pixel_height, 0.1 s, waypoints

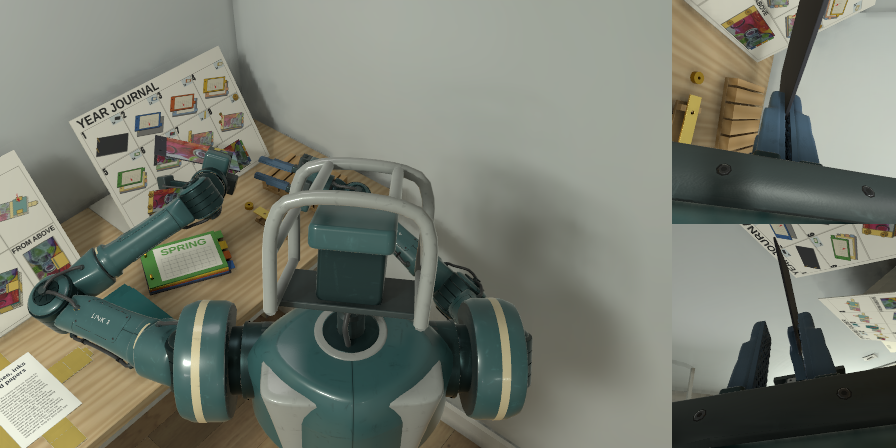R -153 899 1132, -95 -21 25, -29 88 -37, 26. L -234 868 1102, 1 37 93, 28 -89 36, 2. Base. Camera 1071, 0 68 73, 100 0 0

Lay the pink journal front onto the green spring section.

R256167173501501499499 L221164203501501501498 B500500500
